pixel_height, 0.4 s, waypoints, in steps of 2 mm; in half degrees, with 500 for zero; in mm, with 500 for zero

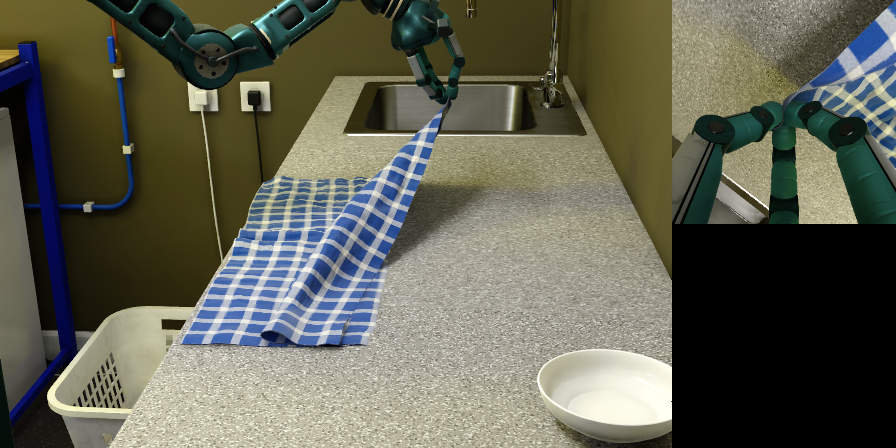R 169 344 1566, 37 93 5, -92 36 15, 0, tips 0 -9 154, 6 4 154, -7 4 155. Camera 1432, -1 34 94, 100 3 0

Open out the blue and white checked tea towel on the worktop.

R443150494500500500507t500517491i482489488m519490488
